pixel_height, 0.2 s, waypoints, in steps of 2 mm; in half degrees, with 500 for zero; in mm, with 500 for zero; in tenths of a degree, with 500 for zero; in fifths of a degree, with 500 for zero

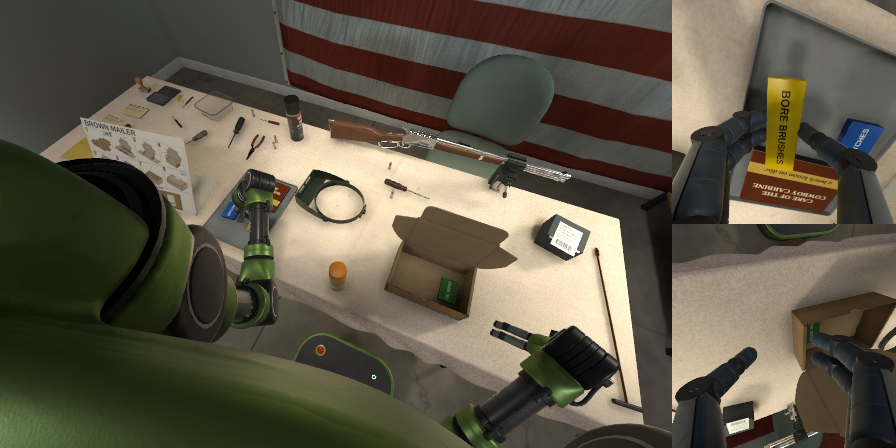R 441 713 80, -11 92 37, -88 -26 39, 60, tips 0 -39 145, 12 38 147, -12 38 146. L -299 826 500, -2 100 2, -98 -3 18, 28, tips 0 22 144, 12 -24 146, -12 -23 146. Base. Head 24 60. Camera 1627, 0 87 50, 100 0 0

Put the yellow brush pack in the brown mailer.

R510336457500500500501t500500500i500500500m500500500 L267216419500504499485t500476489i500522492m500522492 B500500500 E499500
